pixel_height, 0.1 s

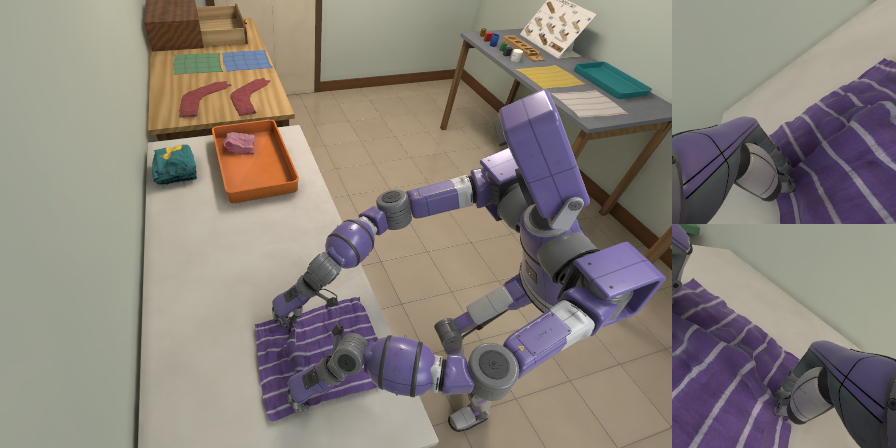R -83 1019 599, 0 100 0, -95 0 -32, 0, tips 14 39 125, 21 51 126, 4 50 125, -13 48 122. L -28 1019 398, 0 100 0, 95 0 31, 0, tips 15 -38 125, 21 -51 126, 4 -50 124, -13 -47 122. Base. Camera 1034, 4 71 70, 100 -5 0

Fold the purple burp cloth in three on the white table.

R288323014500500500500t505535482i498478489m501490494r500501500 L303395013500500500500t504465482i497522490m500508496r500500500
